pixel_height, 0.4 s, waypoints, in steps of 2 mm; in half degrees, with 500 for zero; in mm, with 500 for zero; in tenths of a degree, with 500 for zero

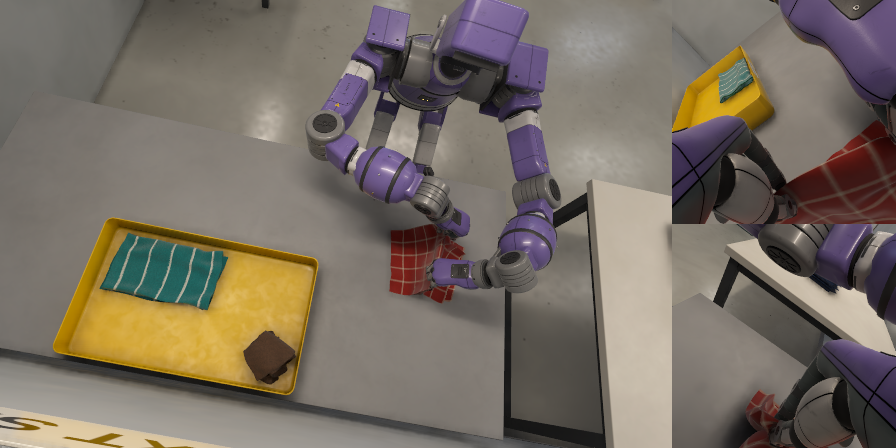R 404 958 369, 0 100 0, 98 1 -18, 0, tips 14 41 125, 17 55 127, 7 45 63, -11 43 56. L 373 957 239, 1 100 -1, 98 -1 -18, 0, tips 15 -45 124, 16 -59 124, 7 -45 63, -11 -43 56. Base. Camera 1882, 11 93 36, 99 -12 0

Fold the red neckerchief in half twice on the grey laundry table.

R473206496500500500500t504528487i505471486m500500500r500500500 L471254497501500500500t503478490i503520492m500500500r500500500 B500500500
